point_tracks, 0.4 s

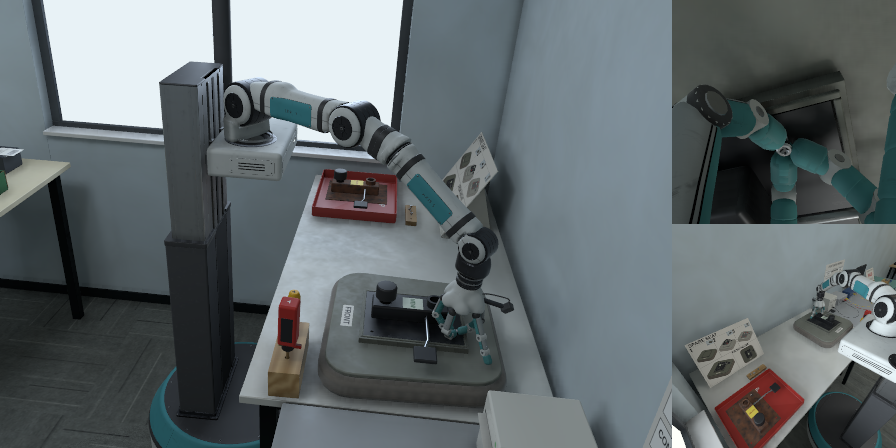R 288 265 1409, -10 87 49, -97 2 -24, 8, tips 0 -12 133, 106 -34 135, 7 10 132, -7 10 133, -106 -34 135. Base. Camera 948, 5 -89 -45
0: (464.7, 292.5, 1.351)
1: (459.7, 332.3, 1.413)
2: (448.9, 333.0, 1.406)
3: (0.000, -0.012, 0.133)
4: (0.106, -0.034, 0.135)
5: (0.007, 0.010, 0.132)
6: (-0.007, 0.010, 0.133)
7: (-0.106, -0.034, 0.135)
base: (0.000, 0.000, 0.000)

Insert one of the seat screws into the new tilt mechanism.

0: (464.2, 292.9, 1.352)
1: (458.7, 332.7, 1.414)
2: (448.8, 333.3, 1.408)
3: (0.000, -0.011, 0.132)
4: (0.109, -0.035, 0.133)
5: (0.006, 0.009, 0.132)
6: (-0.007, 0.009, 0.132)
7: (-0.109, -0.035, 0.132)
